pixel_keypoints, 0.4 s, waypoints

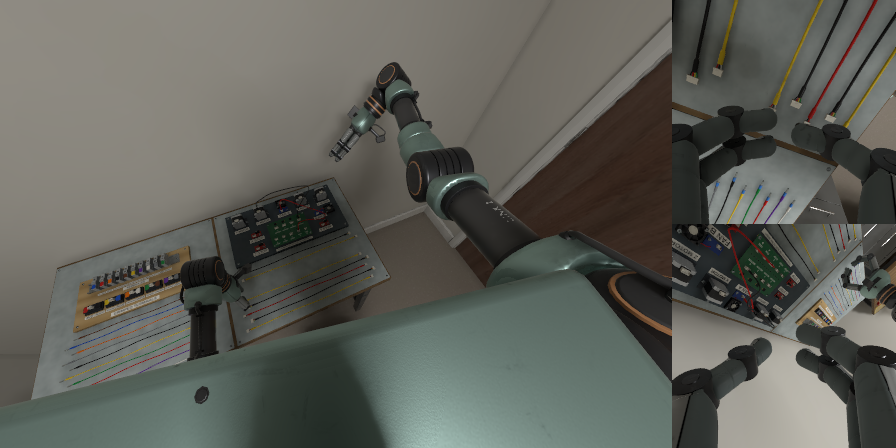R 3 -217 688, -63 64 44, -12 48 -87, 19, tips 0 -19 145, 12 18 146, -12 17 147. L -302 231 714, 0 51 86, 70 62 -36, 10, tips 0 14 130, 12 -13 130, -12 -13 130. Base. Camera 812, 0 -51 -86

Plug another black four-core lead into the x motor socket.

R528344501502391507500395495t500500500i500501500m500500500 L390591500409612497403599502t500500500i500500500m500500500 B482440372
